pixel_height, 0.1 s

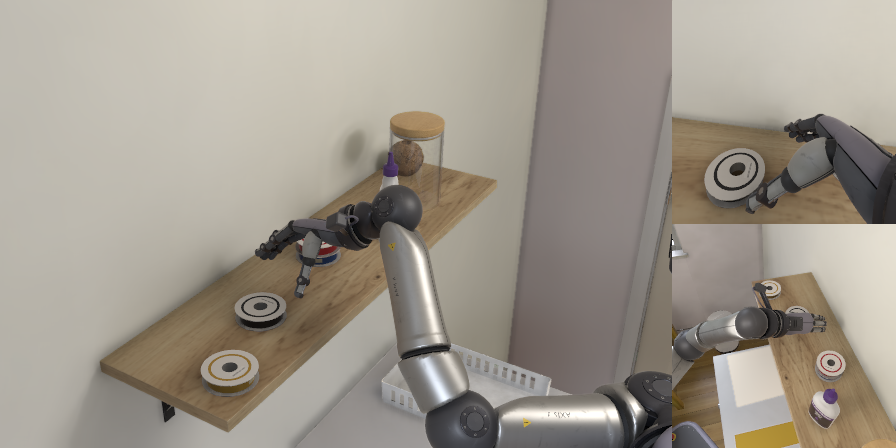R -87 612 1014, -59 76 -25, -55 -16 82, 81, tips 12 -14 102, 18 90 104, 3 91 105, -11 93 101. Camera 663, 0 47 88, 100 1 0

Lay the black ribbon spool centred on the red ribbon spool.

R269283048498482501499t500500500i500500501m500500500r499500500
